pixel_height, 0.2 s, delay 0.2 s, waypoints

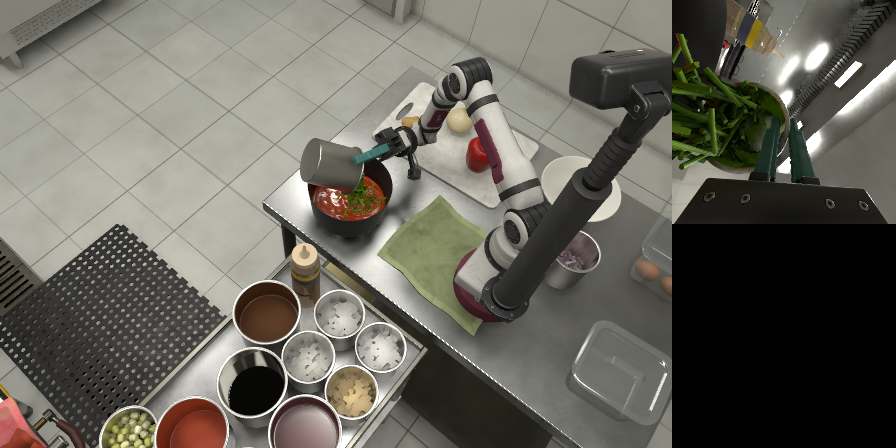R 67 947 706, -72 -32 -62, 51 -84 -16, 12. Camera 1156, 2 86 50, 100 -3 0

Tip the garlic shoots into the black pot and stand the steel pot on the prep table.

R355161210500500501488
